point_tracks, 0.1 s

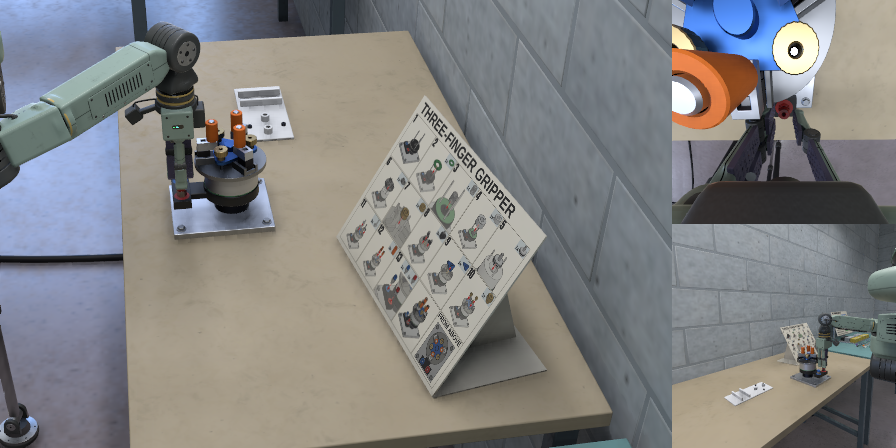R -272 -87 1901, -3 81 58, 17 58 -80, 23. Base. Camera 1139, 3 -81 -58
0: (175.6, 113.6, 1.831)
1: (179.0, 166.9, 1.918)
2: (180.3, 180.0, 1.884)
base: (0.000, 0.000, 0.000)

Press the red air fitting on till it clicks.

0: (175.7, 113.6, 1.831)
1: (179.4, 170.4, 1.909)
2: (180.0, 176.5, 1.893)
